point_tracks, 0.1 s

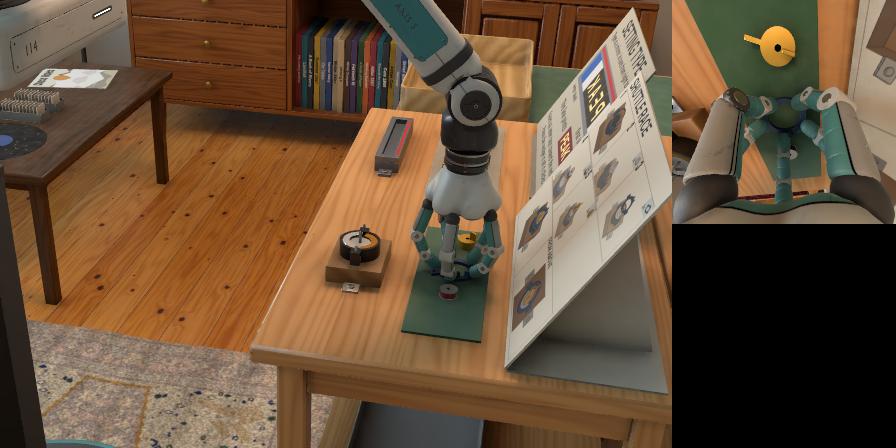R 175 54 1291, -2 88 47, 23 46 -86, 43, tips 0 -26 145, 27 -10 145, 18 25 145, -19 25 145, -29 -10 145. Camera 661, 3 -89 -46
0: (463.2, 185.0, 1.235)
1: (448.6, 249.6, 1.318)
2: (463.5, 271.1, 1.264)
3: (0.000, -0.026, 0.145)
4: (0.027, -0.010, 0.145)
5: (0.018, 0.025, 0.145)
6: (-0.019, 0.025, 0.145)
7: (-0.029, -0.010, 0.145)

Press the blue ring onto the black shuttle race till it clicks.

0: (461.7, 175.1, 1.228)
1: (448.1, 243.1, 1.305)
2: (460.8, 259.2, 1.264)
3: (0.000, -0.021, 0.143)
4: (0.016, -0.005, 0.141)
5: (0.012, 0.015, 0.141)
6: (-0.013, 0.017, 0.142)
7: (-0.018, -0.006, 0.141)
